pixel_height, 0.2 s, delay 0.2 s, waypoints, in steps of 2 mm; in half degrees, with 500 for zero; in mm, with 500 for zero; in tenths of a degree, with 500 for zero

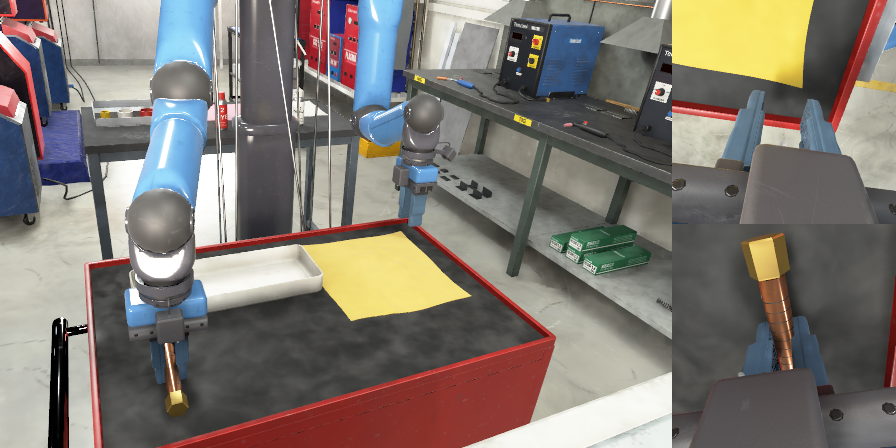R -189 509 552, -2 100 -1, -93 -2 -38, 17. L 194 481 1023, 1 100 -3, -38 3 93, 33. Base. Camera 1485, 3 45 89, 100 -7 0

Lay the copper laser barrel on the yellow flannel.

R187344500500477500483 L409215502500500500500 B500500500
